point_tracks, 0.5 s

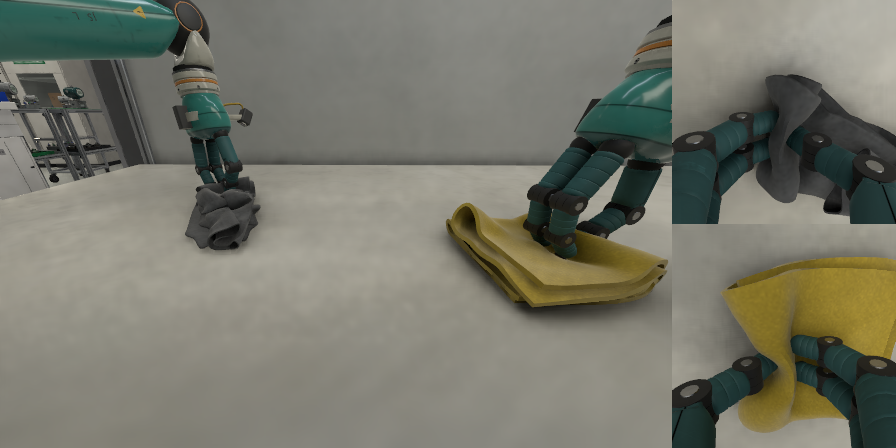R 233 18 243, -21 90 38, -96 -13 -23, 8, tips 0 -12 143, 12 12 144, -12 13 144. L -189 -59 416, 13 94 33, 77 11 -63, 3, tips 0 9 142, 12 -11 145, -12 -11 144. Base. Head 0 25. Camera 941, 0 -91 -42
0: (649.2, 113.3, 0.197)
1: (575.0, 242.1, 0.246)
2: (554.9, 239.1, 0.240)
3: (0.000, -0.012, 0.143)
4: (0.012, 0.012, 0.144)
5: (-0.012, 0.013, 0.144)
10: (204.6, 114.1, 0.377)
11: (229.0, 189.4, 0.409)
12: (222.6, 189.0, 0.424)
13: (0.000, 0.009, 0.142)
14: (0.012, -0.011, 0.145)
15: (-0.012, -0.011, 0.144)
base: (0.000, 0.000, 0.000)
head: (0.001, 0.436)

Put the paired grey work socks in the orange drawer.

0: (656.7, 86.4, 0.189)
1: (576.4, 225.0, 0.237)
2: (561.2, 222.5, 0.232)
3: (0.000, 0.013, 0.129)
4: (0.012, -0.007, 0.135)
5: (-0.012, -0.007, 0.135)
10: (202.7, 100.7, 0.366)
11: (227.4, 179.3, 0.399)
12: (221.7, 179.3, 0.411)
13: (0.000, -0.014, 0.128)
14: (0.012, 0.009, 0.135)
15: (-0.012, 0.008, 0.135)
